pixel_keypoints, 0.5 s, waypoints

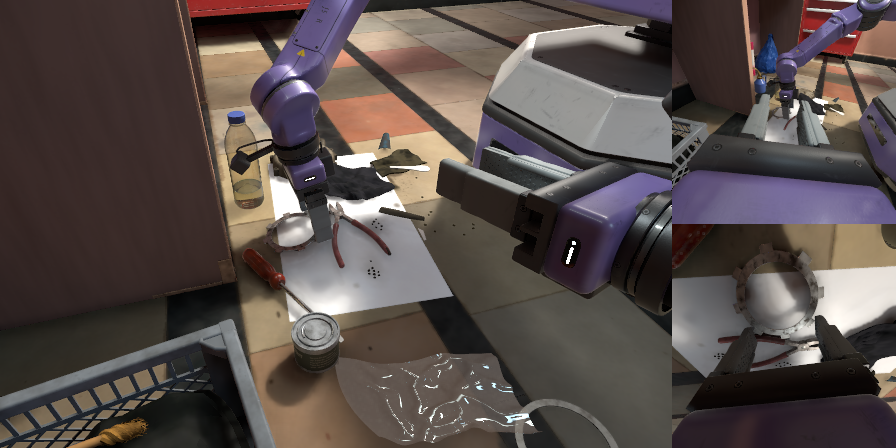R -35 -11 724, 17 76 63, -33 -57 76, 82. L 111 -40 345, -57 -40 71, 82 -27 50, 40. Camera 454, -1 -80 -60

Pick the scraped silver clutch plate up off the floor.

R479414461496538456492483461 L796518500
